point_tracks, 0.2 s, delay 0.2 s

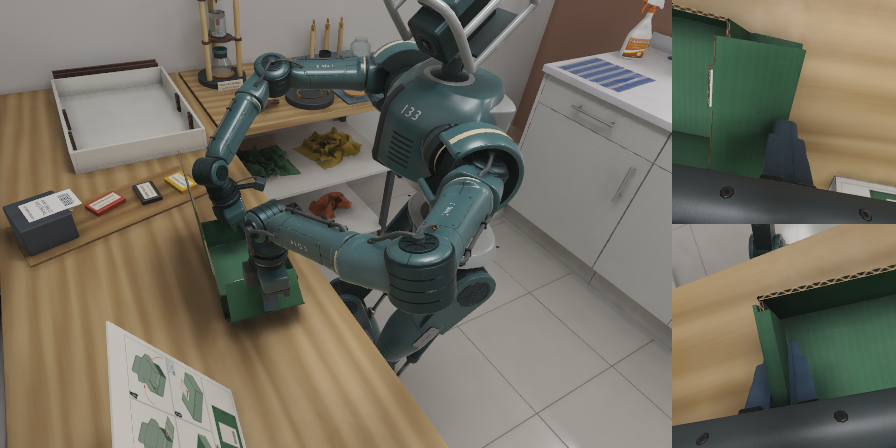R -213 20 1167, 28 64 72, 39 61 -69, 9. L -131 155 916, -8 77 64, 38 62 -69, 0. Base. Camera 1614, 7 -77 -64
0: (227.8, 198.5, 1.080)
1: (247.8, 227.4, 1.177)
2: (250.9, 234.7, 1.156)
10: (267.5, 258.4, 0.839)
11: (269.4, 306.3, 0.909)
12: (266.6, 298.8, 0.922)
base: (0.000, 0.000, 0.000)

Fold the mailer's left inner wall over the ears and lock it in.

0: (226.4, 205.4, 1.092)
1: (249.8, 231.7, 1.188)
2: (252.9, 238.6, 1.169)
10: (259.3, 240.3, 0.842)
11: (272.2, 294.9, 0.902)
12: (263.7, 273.4, 0.943)
